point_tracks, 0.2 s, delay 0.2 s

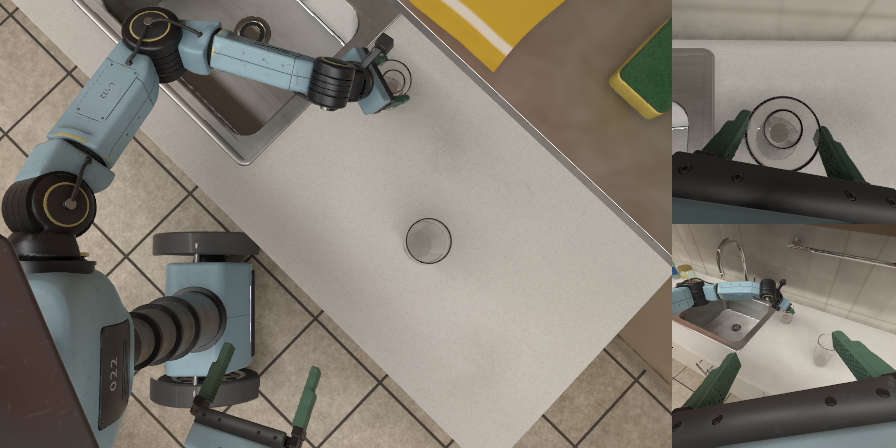R -85 180 686, 30 -82 49, 95 19 -27, 110. L 109 -280 1050, 56 -23 79, 47 88 -7, 78. Camera 1112, 0 -8 -100
0: (230.8, 462.3, 0.627)
1: (222.6, 351.6, 0.703)
2: (316.0, 378.0, 0.668)
10: (358.2, 80.5, 0.955)
11: (402.8, 100.7, 1.047)
12: (378.8, 57.5, 1.054)

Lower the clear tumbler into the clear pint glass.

0: (230.4, 462.7, 0.626)
1: (222.3, 352.0, 0.703)
2: (315.7, 378.3, 0.668)
10: (360.1, 75.1, 0.876)
11: (407.7, 99.4, 0.967)
12: (385.8, 52.9, 0.973)
